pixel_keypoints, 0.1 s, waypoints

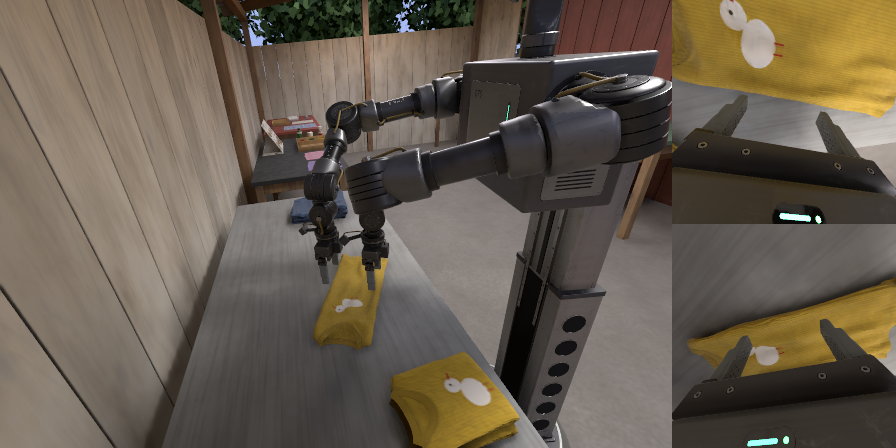R -17 150 1018, 9 89 45, 28 -46 84, 96. L 120 159 973, 10 89 45, 28 -46 84, 96. Base. Camera 680, -9 -89 -45

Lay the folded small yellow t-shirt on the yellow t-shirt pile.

R491524502488588503500557502 L536528506541561506533596507 B499500500
